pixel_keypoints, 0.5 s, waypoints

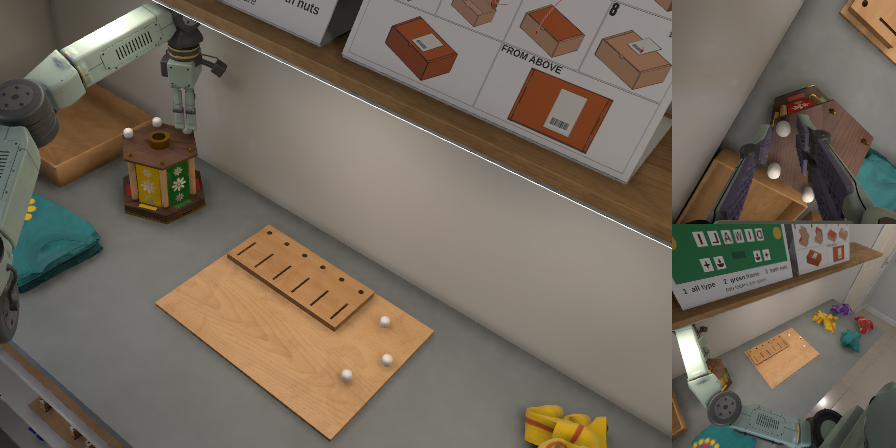R -321 -233 1498, -9 75 66, -7 65 -76, 30. Base. Camera 1025, 9 -75 -66

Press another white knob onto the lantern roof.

R411342450413404455409427451 B500500500
